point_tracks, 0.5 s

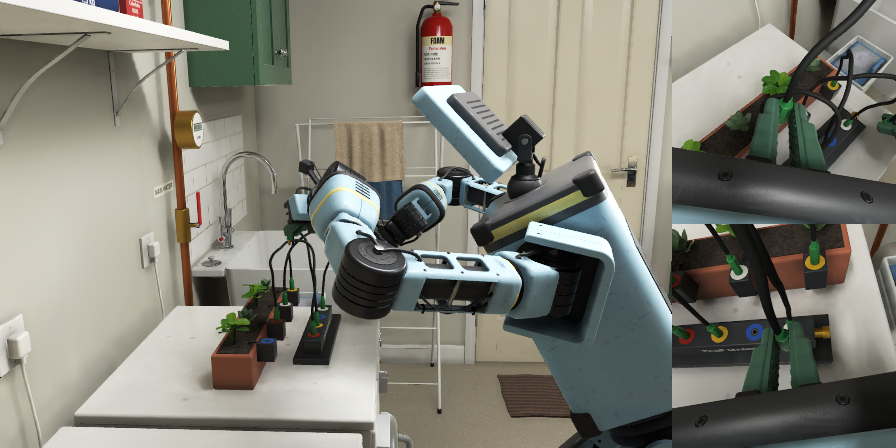R 16 122 1556, -77 62 11, -4 -23 97, 11. L -94 13 1361, -51 43 74, 83 2 56, 11. Base. Camera 1447, -2 -98 -22
0: (379.4, 242.3, 1.543)
1: (341.9, 274.2, 1.541)
2: (341.2, 270.5, 1.571)
10: (319.0, 204.0, 1.272)
11: (297.8, 229.1, 1.370)
12: (285.4, 228.9, 1.353)
base: (0.000, 0.000, 0.000)

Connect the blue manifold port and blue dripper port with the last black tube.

0: (386.1, 259.1, 1.487)
1: (346.2, 290.1, 1.497)
2: (346.5, 287.4, 1.516)
10: (320.4, 273.3, 1.231)
11: (288.9, 289.8, 1.321)
12: (281.7, 292.0, 1.307)
